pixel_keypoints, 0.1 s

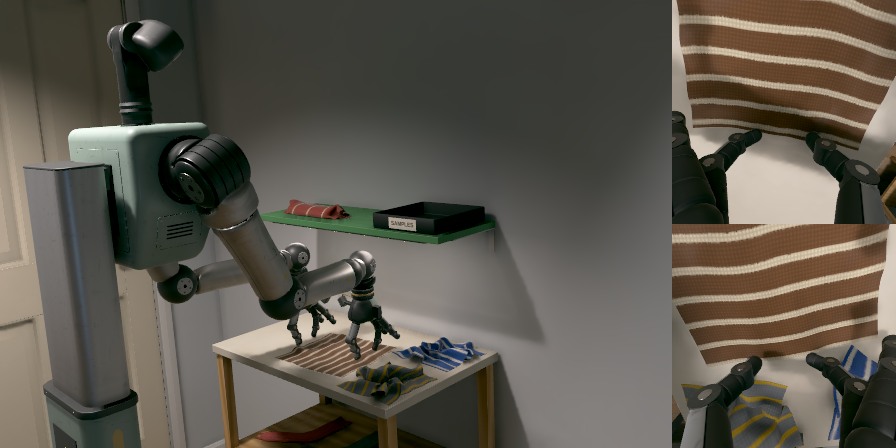R 81 333 1856, 7 97 23, 71 -21 68, 50, tips 0 -35 145, 23 102 129, 0 33 147, -23 100 131. L -85 320 2004, 11 98 17, -59 20 -78, 50, tips 0 34 145, 23 -103 129, 0 -33 147, -23 -103 129. Base. Camera 701, -6 -98 -18

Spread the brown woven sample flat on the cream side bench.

R530621505522691501540678506t500500500i500500500m500500500r500503497 L468604504462670501480658503t500501500i500501501m500500500r500500500 B500500500
